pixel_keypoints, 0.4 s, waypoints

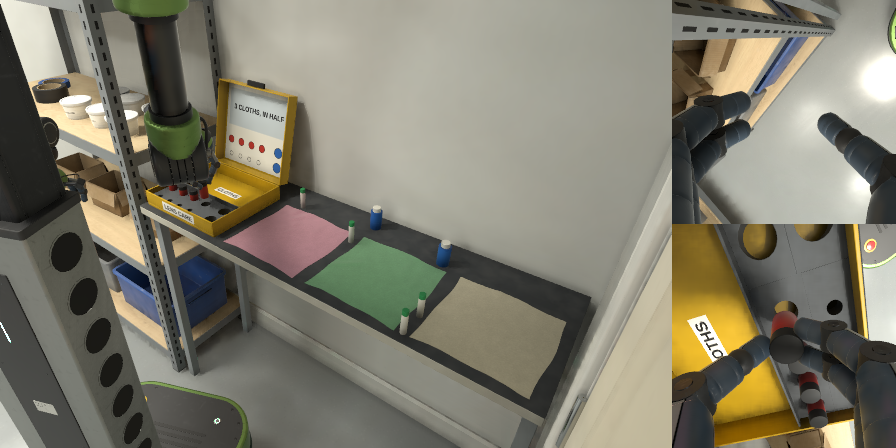R -382 -122 1303, -2 84 54, -74 35 -57, 16, tips 0 -17 145, 12 16 147, -12 17 146. L -695 -42 1212, 2 48 88, -7 88 -48, 50, tips 0 34 145, 12 -32 147, -12 -32 147. Base. Camera 718, 2 -84 -54

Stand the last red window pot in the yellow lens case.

R362385507372441504364445510t500505498i500494498m500496498 L214437500234494498245456501t500500500i500500500m500500500 B500500500
